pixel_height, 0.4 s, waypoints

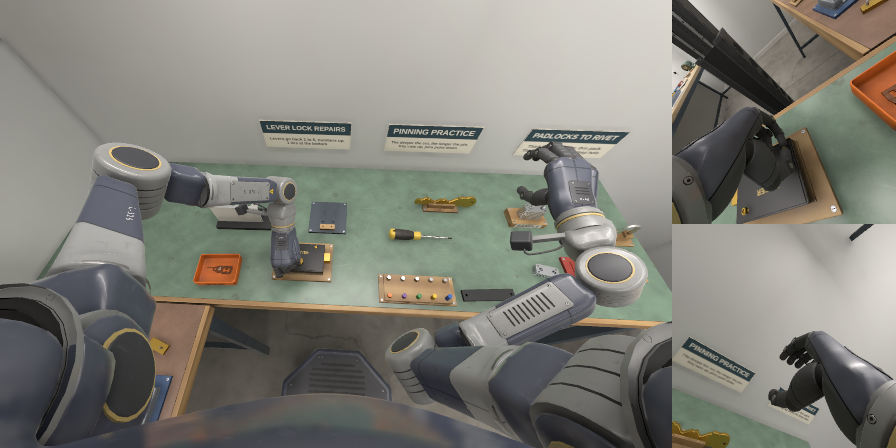R 381 385 356, 8 64 76, 7 -77 64, 50, tips 15 14 124, 21 79 126, 4 79 125, -12 80 122, -28 82 109. L -150 706 294, 0 100 0, -4 0 100, 0, tips 19 -36 106, 20 -55 108, 7 -45 64, -10 -42 56, -22 -42 51. Base. Head 3 58. Camera 738, 0 85 53, 100 0 0

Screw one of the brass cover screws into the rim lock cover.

R527173354t500500500i500500500m500500500r500500500l500500499 L284265032501585500502t499502500i500497500m500500501r500499501l500500500
